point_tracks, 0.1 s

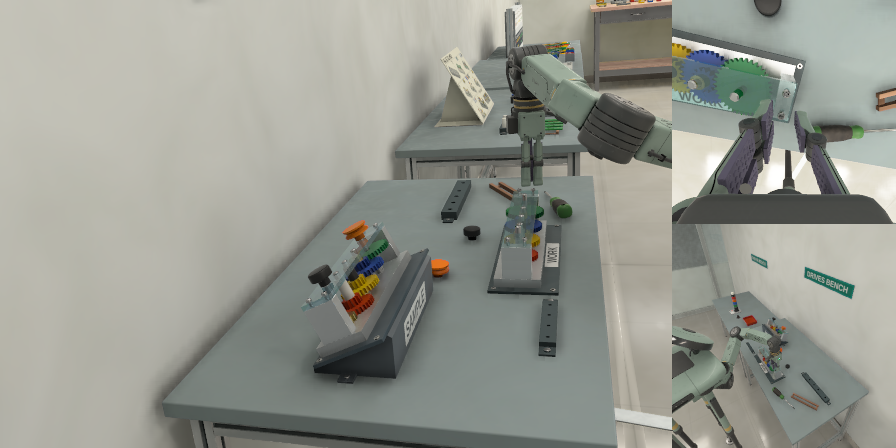R 428 -106 1531, 11 94 32, 10 -33 94, 24. Base. Camera 568, -11 -94 -32
0: (528.3, 120.8, 1.493)
1: (531.1, 177.3, 1.510)
2: (527.8, 172.1, 1.551)
base: (0.000, 0.000, 0.000)

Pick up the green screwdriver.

0: (532.3, 114.2, 1.500)
1: (540.8, 171.4, 1.507)
2: (526.3, 164.7, 1.570)
